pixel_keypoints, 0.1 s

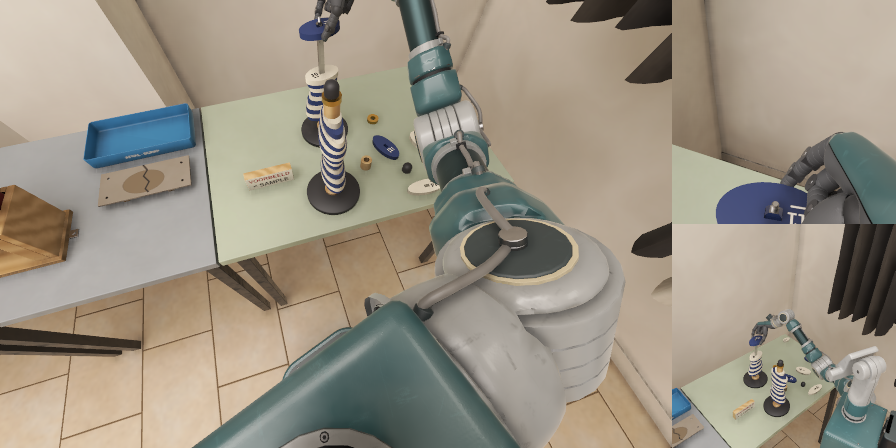R -31 -444 608, -46 51 73, -27 -86 43, 36, tips 15 11 124, 15 80 126, 7 44 63, -10 42 56, -22 42 51. Base. Head -34 63. Camera 652, 0 -45 -89

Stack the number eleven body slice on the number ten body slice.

R510148571488239567484224555t501523497i502481497m500500500r500500500l501500500 B500500500
